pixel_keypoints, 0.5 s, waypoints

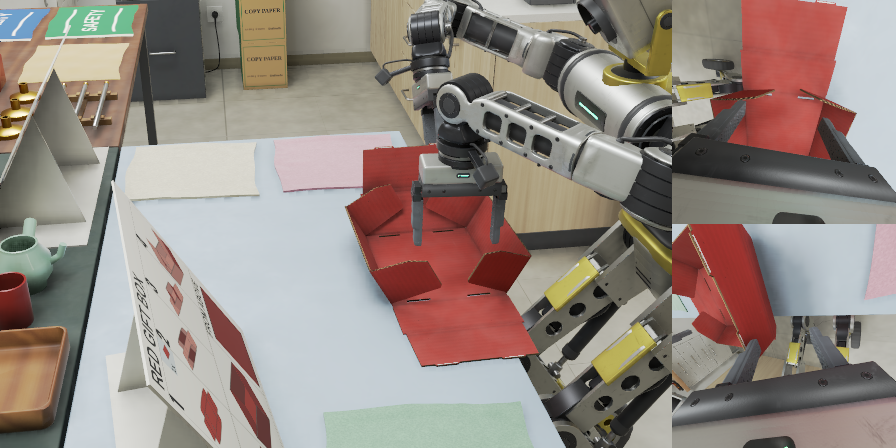R 180 -138 1561, 9 100 -1, -14 2 99, 69. L 175 16 1281, 1 88 48, -100 3 -3, 102. Base. Camera 739, -1 -88 -48

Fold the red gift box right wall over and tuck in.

R593283500 L625409491578528486663516497
